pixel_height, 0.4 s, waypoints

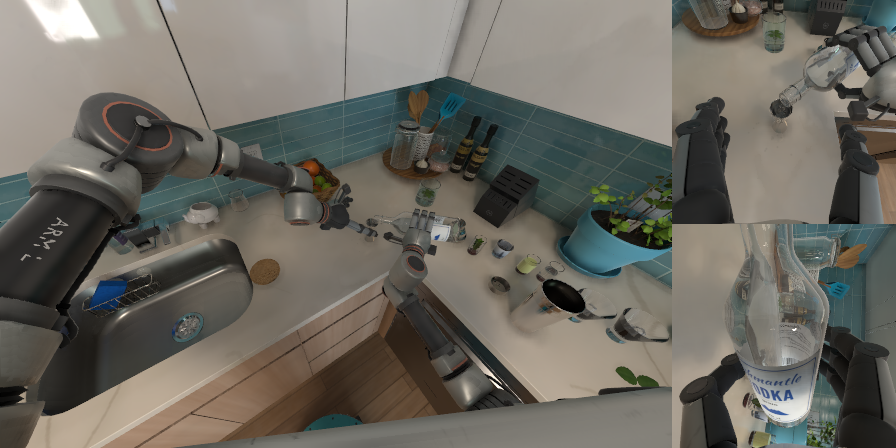R 284 561 522, 42 20 89, 2 -98 21, 73, tips 0 -47 144, 23 41 146, 0 43 146, -23 42 146. L 72 527 521, 70 57 43, 52 0 -85, 126, tips 0 76 145, 23 -74 147, 0 -74 147, -23 -74 147. Base. Camera 676, 0 73 69, 100 0 0

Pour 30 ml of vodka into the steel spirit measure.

R420225112501500503485t500537492i500481497m500480498r500480497 L357217149t500500500i500500500m500500500r500500500 B500500500
